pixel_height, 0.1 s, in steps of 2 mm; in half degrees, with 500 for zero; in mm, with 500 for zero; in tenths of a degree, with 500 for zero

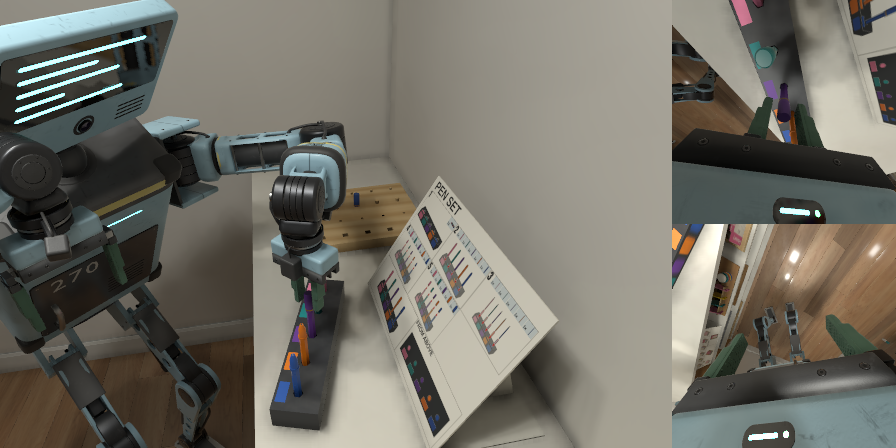R -386 425 487, 0 100 0, -62 0 -79, 110. L -71 550 607, 0 100 0, 80 0 -60, 32. Base. Camera 1489, -2 54 84, 100 4 0

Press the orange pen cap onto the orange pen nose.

R079296532 L308296472500500500500 B500500500
